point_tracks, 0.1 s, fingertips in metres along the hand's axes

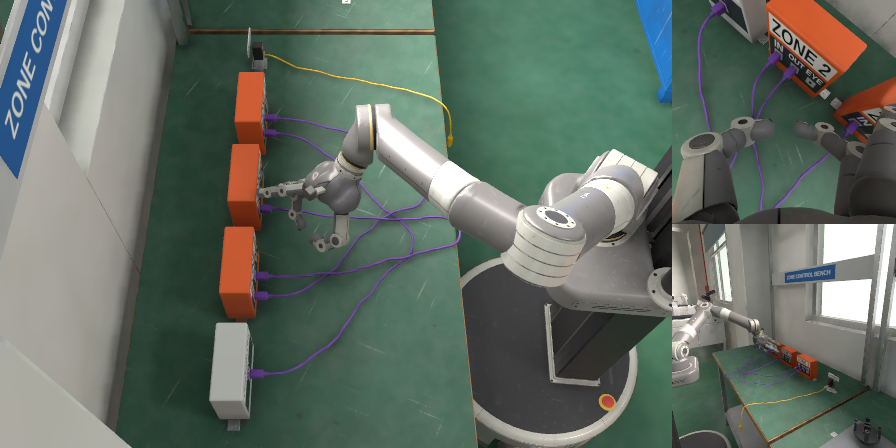R -61 21 1404, -47 71 53, -65 -68 34, 22, tips 0 -24 158, 30 124 158, 0 22 160, -30 124 157. Camera 2192, 1 -50 -87
0: (332.8, 190.2, 1.341)
1: (312.1, 240.2, 1.397)
2: (299.1, 226.1, 1.411)
3 thumb: (0.000, -0.024, 0.158)
4 index: (0.030, 0.124, 0.158)
5 middle: (0.000, 0.022, 0.160)
6 ring: (-0.030, 0.124, 0.157)

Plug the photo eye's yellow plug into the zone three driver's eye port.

0: (335.1, 176.1, 1.358)
1: (319.6, 228.4, 1.412)
2: (304.3, 216.4, 1.424)
4 index: (0.030, 0.126, 0.156)
6 ring: (-0.030, 0.125, 0.157)
